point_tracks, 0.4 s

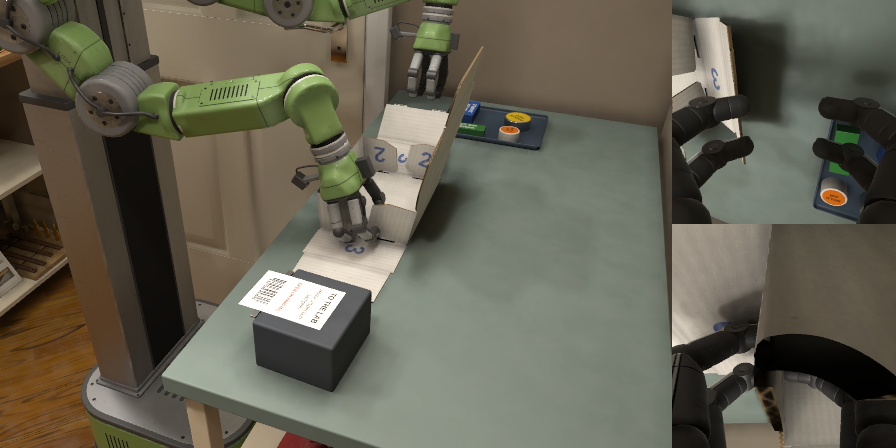R 55 19 1041, 39 84 38, 35 -52 78, 0, tips 19 -8 126, 18 4 126, -18 4 130, -18 -10 129. L 182 -255 1293, -11 95 30, 33 -25 91, 48, tips 19 32 131, 18 -32 131, -18 -32 131, -18 32 130. Base. Camera 597, 0 -83 -55
0: (340.4, 171.3, 0.995)
1: (366.7, 237.8, 1.033)
2: (370.5, 231.3, 1.049)
3: (0.019, -0.008, 0.126)
4: (0.018, 0.004, 0.126)
5: (-0.018, 0.004, 0.130)
6: (-0.018, -0.010, 0.129)
10: (433.1, 37.4, 1.257)
11: (427.4, 97.1, 1.324)
12: (420.6, 99.4, 1.262)
13: (0.019, 0.032, 0.131)
14: (0.018, -0.032, 0.131)
15: (-0.018, -0.032, 0.131)
16: (-0.018, 0.032, 0.130)
base: (0.000, 0.000, 0.000)

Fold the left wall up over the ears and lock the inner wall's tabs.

0: (338.5, 177.0, 1.001)
1: (365.1, 243.0, 1.039)
2: (368.9, 236.3, 1.055)
3: (0.018, 0.002, 0.122)
4: (0.018, -0.011, 0.118)
5: (-0.018, -0.012, 0.116)
6: (-0.018, 0.006, 0.118)
10: (428.9, 59.2, 1.258)
11: (422.6, 119.5, 1.316)
12: (415.8, 119.9, 1.252)
14: (0.018, -0.031, 0.131)
15: (-0.018, -0.032, 0.130)
